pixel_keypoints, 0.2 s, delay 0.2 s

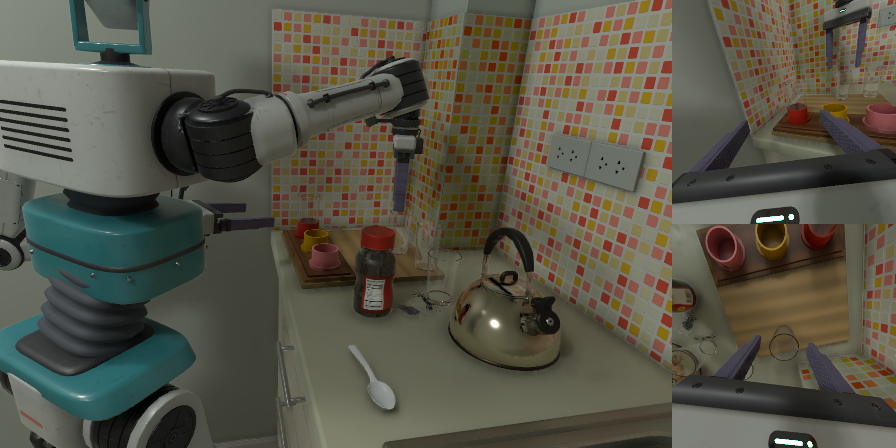R 155 -57 1101, -5 95 32, 10 -31 95, 84. L -205 -24 1113, 76 -5 65, 64 28 -72, 128. Base. Camera 437, 5 -95 -32

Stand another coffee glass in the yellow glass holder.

R567394505563473505563458505 L374487500 B500500500
